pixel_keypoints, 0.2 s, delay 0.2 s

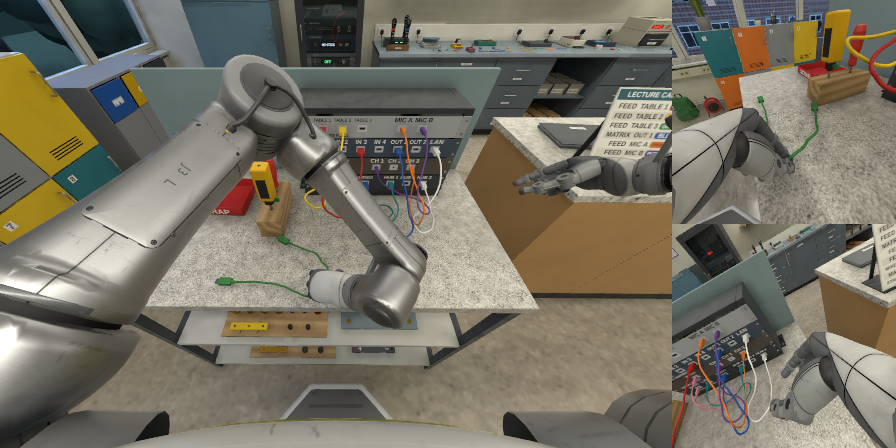R 404 -83 479, -78 24 57, 45 -42 79, 22, tips 14 25 134, 16 79 136, 7 47 80, -11 43 72. L -15 141 563, 4 24 97, 100 6 -6, 0, tips 18 -45 135, 20 -56 136, 7 -48 68, -11 -47 60. Base. Head 0 48. Camera 1412, 0 -67 -74

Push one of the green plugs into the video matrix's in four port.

R769408499688446494684436504t500500501i500500500m500500500r500500500 L489584509497584507489583507t502485495i501514494m500501500r500501500 B500500500 E500499
